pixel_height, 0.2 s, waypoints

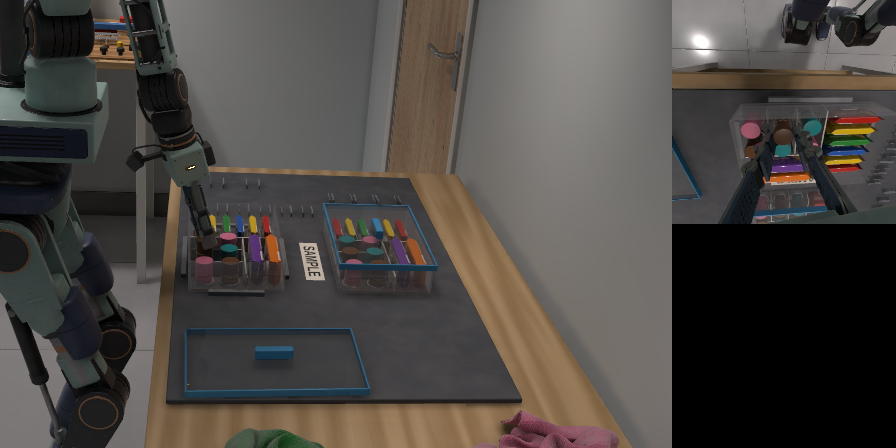R -180 730 1566, 25 96 11, -39 0 92, 30. Base. Camera 822, 3 41 91, 100 -8 0

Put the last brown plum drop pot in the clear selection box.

R203239075500500500497 B500500500
